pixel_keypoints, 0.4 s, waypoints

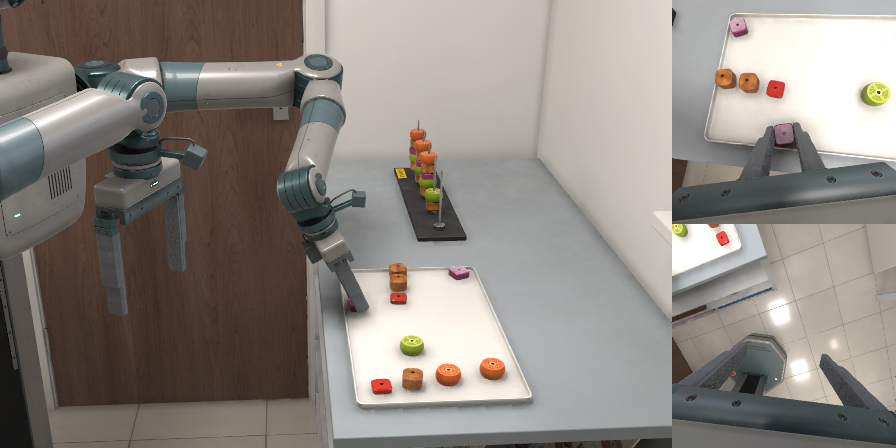R -260 82 1207, 0 91 41, -41 37 -83, 128. L 40 142 1635, 39 78 48, 29 40 -87, 33. Base. Camera 1644, 0 -91 -41

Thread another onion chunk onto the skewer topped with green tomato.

R306467500343554500280622500 L507477513535559514526543511 B500500500
